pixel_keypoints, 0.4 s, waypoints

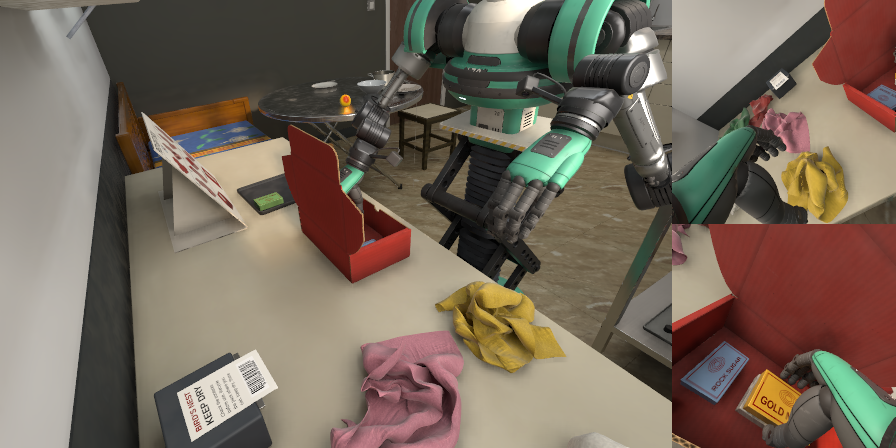R 20 -3 841, 8 84 54, -86 33 -39, 64, tips 15 7 124, 21 86 125, 4 86 125, -13 86 122, -27 91 108. L 282 -9 537, 8 84 54, 86 -33 39, 78, tips 15 0 124, 21 -93 125, 4 -93 125, -13 -94 121, -27 -95 107. Base. Camera 1298, -8 -84 -54

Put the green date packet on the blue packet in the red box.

R490374480515435488477457479t500487500i500511500m500514500r500514500l500508496 L697379500698476498658504502t500500500i500499500m500500500r500500500l500500500
